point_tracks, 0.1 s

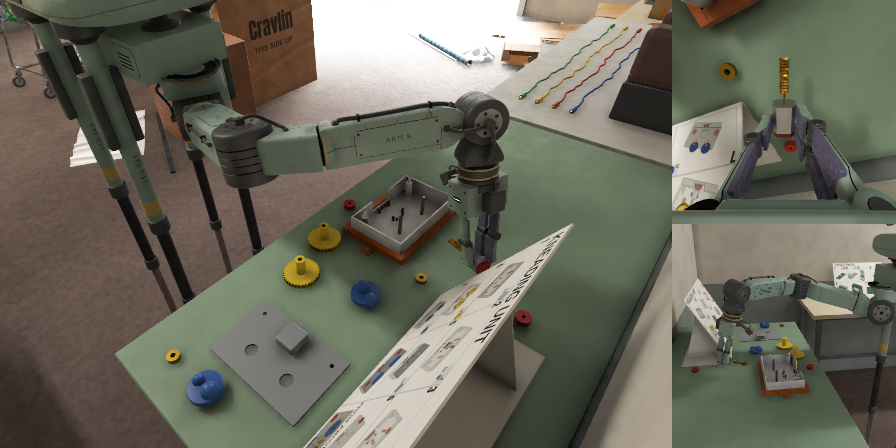R 252 52 759, 14 87 48, 89 -32 32, 27. Base. Camera 622, -3 -75 -66
0: (476.7, 191.2, 0.702)
1: (465.1, 256.3, 0.751)
2: (485.7, 247.3, 0.766)
base: (0.000, 0.000, 0.000)

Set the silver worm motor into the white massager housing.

0: (462.9, 183.8, 0.709)
1: (462.8, 248.3, 0.757)
2: (474.6, 237.6, 0.776)
